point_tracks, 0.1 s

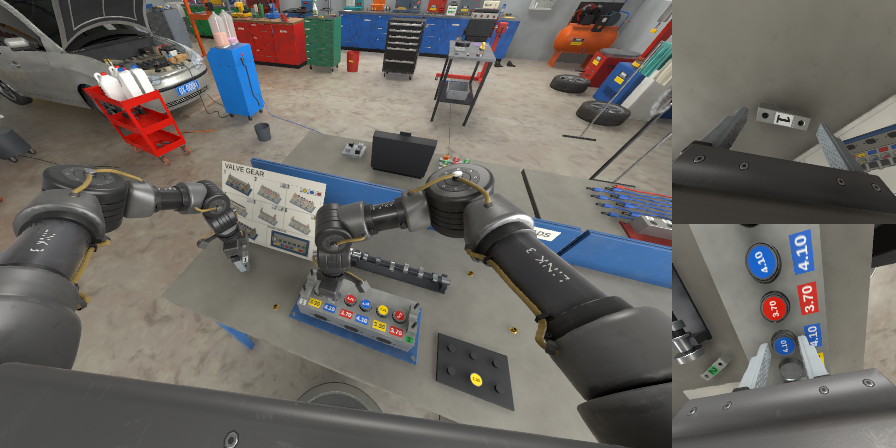R -5 203 670, 0 66 75, -33 71 -62, 39. L -343 118 823, 0 66 75, -27 -72 64, 96. Base. Camera 735, 0 -66 -75
0: (333.0, 271.1, 0.580)
1: (336.5, 282.2, 0.689)
2: (329.9, 300.1, 0.652)
10: (230.0, 234.9, 0.733)
11: (241.6, 242.9, 0.860)
12: (241.5, 268.7, 0.786)
base: (0.000, 0.000, 0.000)

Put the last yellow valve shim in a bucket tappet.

0: (336.4, 268.8, 0.565)
1: (339.5, 280.5, 0.674)
2: (332.9, 298.7, 0.637)
10: (230.1, 234.9, 0.733)
11: (241.6, 242.9, 0.860)
12: (241.6, 268.7, 0.786)
